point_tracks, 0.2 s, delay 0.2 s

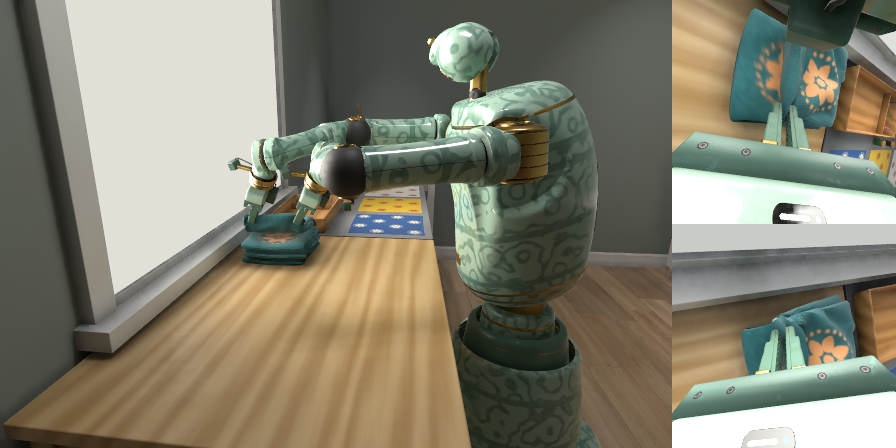R -225 -18 1174, -30 72 63, 15 -62 77, 8. L -100 -15 1156, -40 67 62, 14 -62 77, 8. Base. Camera 419, -1 -96 -27
0: (260.7, 182.1, 1.099)
1: (250.7, 219.5, 1.164)
2: (253.7, 213.4, 1.185)
10: (314.4, 184.9, 1.082)
11: (298.7, 214.4, 1.167)
12: (296.6, 220.7, 1.146)
base: (0.000, 0.000, 0.000)

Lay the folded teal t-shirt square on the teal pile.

0: (259.6, 192.6, 1.092)
1: (249.4, 229.9, 1.155)
2: (252.3, 224.0, 1.176)
10: (313.6, 195.6, 1.076)
11: (297.6, 225.2, 1.158)
12: (295.6, 231.1, 1.139)
